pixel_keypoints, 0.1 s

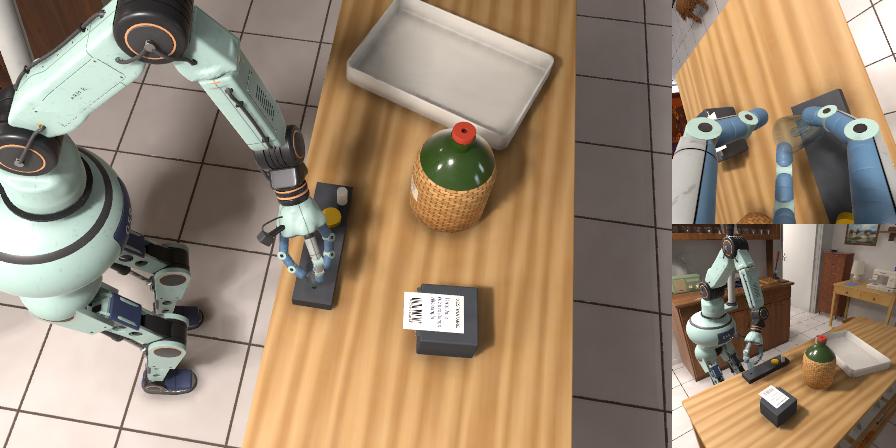R -39 86 1399, 24 88 41, -29 -33 90, 39, tips 0 -26 146, 24 15 147, -24 14 147. Base. Camera 1381, 0 -49 -87

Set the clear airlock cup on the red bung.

R462477490482569492475553489t500500500i497499499m503499499 B500500500
